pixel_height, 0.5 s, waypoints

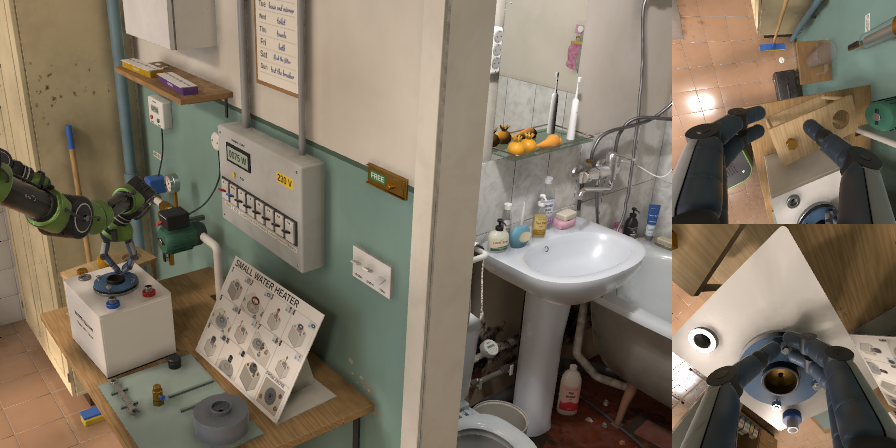R -608 971 1908, 0 100 1, 99 0 11, 5, tips 0 -12 146, 12 8 147, -12 12 147. L -867 886 2090, 11 94 33, 91 -22 35, 42, tips 0 30 146, 12 -28 146, -12 -29 147. Base. Camera 1207, 0 40 92, 100 -1 0

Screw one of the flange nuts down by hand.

R120266235499615500495t500520490i500485492m500483492 L048213322500500500501t500500499i500500500m500500500 B500500500
